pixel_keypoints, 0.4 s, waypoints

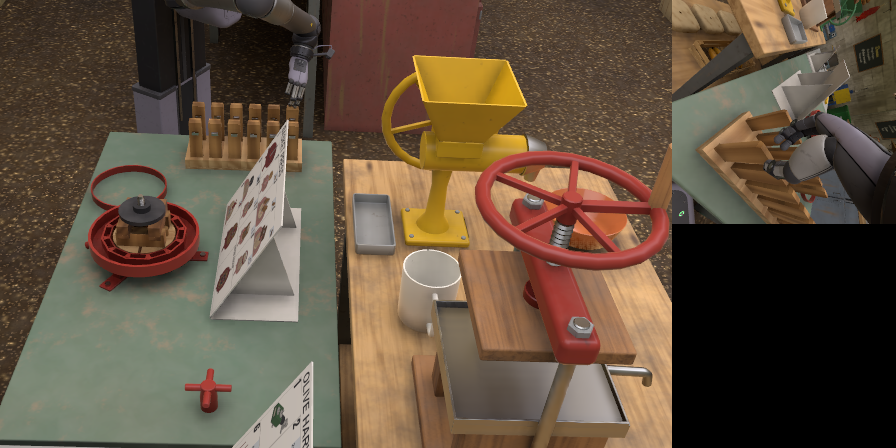R -118 -342 2194, -33 76 56, 4 61 -79, 24, tips 13 21 105, 20 58 106, 5 58 105, -8 34 55. Base. Camera 1225, 6 -79 -60

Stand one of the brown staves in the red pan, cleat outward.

R470271507457322505457332508t500503500i500498500m500499500r500500500 B500500500
